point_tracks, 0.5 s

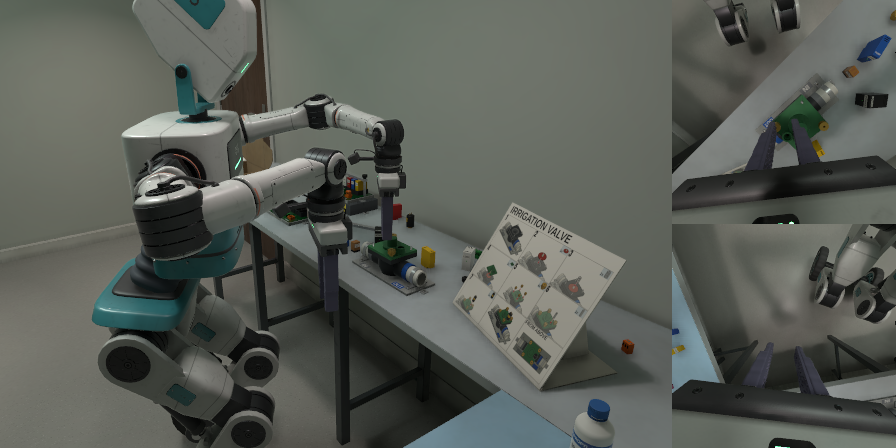R -14 142 929, 2 93 36, -22 -35 91, 39. L 131 22 1260, 2 93 36, 2 -36 93, 29. Base. Camera 616, -2 -93 -36
0: (326.0, 239.5, 0.885)
1: (331.1, 304.8, 0.902)
2: (324.6, 289.7, 0.956)
10: (386.4, 187.2, 1.216)
11: (384.9, 227.9, 1.283)
12: (386.3, 235.1, 1.237)
base: (0.000, 0.000, 0.000)

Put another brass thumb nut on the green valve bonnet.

0: (325.9, 239.3, 0.886)
1: (331.0, 304.6, 0.902)
2: (324.6, 289.5, 0.956)
10: (359.1, 172.4, 1.308)
11: (355.8, 210.7, 1.378)
12: (362.7, 217.8, 1.324)
